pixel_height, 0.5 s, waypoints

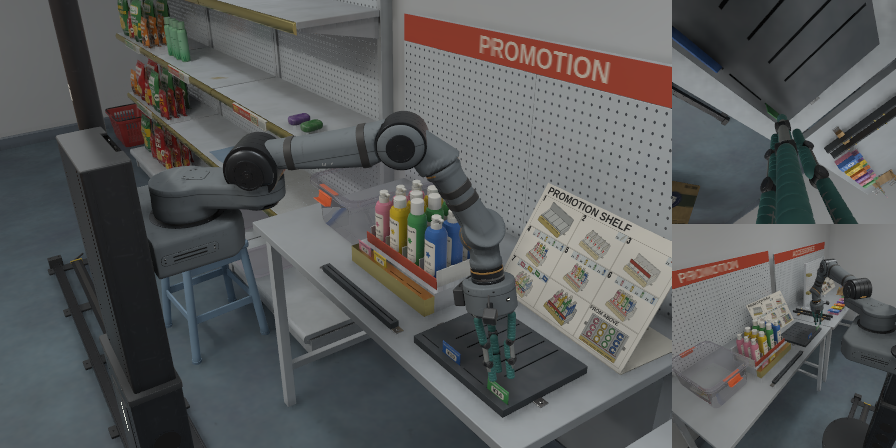R 288 879 1040, 13 97 -22, 86 0 51, 26. Base. Camera 944, -2 45 89, 100 5 0

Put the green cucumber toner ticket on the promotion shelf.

R501374057499500499500 B500500500
